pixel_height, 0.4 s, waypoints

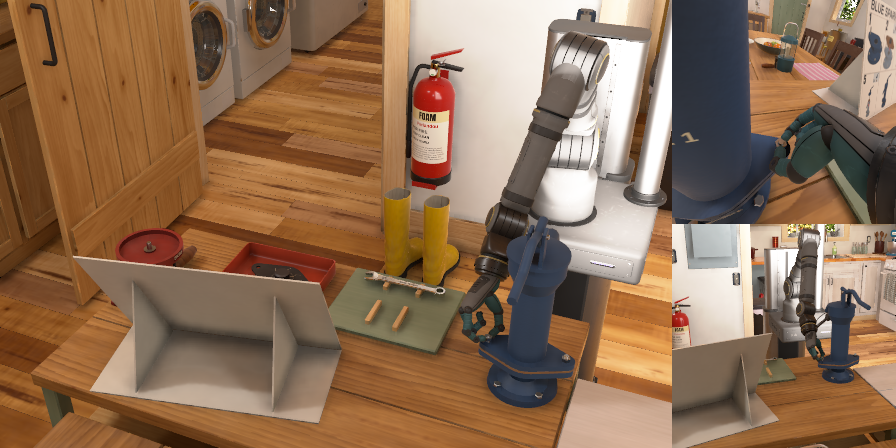R 247 959 1138, 25 84 -48, -91 4 -41, 3, tips 14 28 90, 15 49 91, 5 38 52. Base. Camera 1035, -1 53 85, 100 2 0

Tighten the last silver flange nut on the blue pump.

R486341076499503499503t500498500i500502500m500500500 B500500500
